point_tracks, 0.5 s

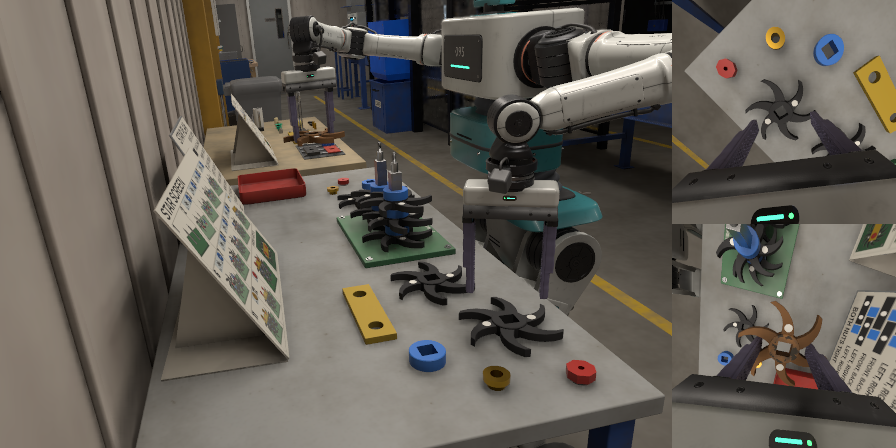R -57 -229 1369, 8 93 35, -96 17 -24, 80. L 265 96 821, 8 93 35, -95 -4 32, 97. Base. Camera 1272, -8 -93 -35
0: (308.4, 87.3, 1.328)
1: (331.5, 132.1, 1.381)
2: (294.3, 137.2, 1.357)
10: (508.3, 212.4, 0.778)
11: (466.7, 281.9, 0.839)
12: (545.7, 288.0, 0.802)
base: (0.000, 0.000, 0.000)

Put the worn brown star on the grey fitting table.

0: (291.5, 119.0, 1.409)
1: (312.0, 160.5, 1.462)
2: (279.9, 165.2, 1.440)
10: (512.3, 213.7, 0.772)
11: (470.4, 284.0, 0.832)
12: (550.4, 289.9, 0.795)
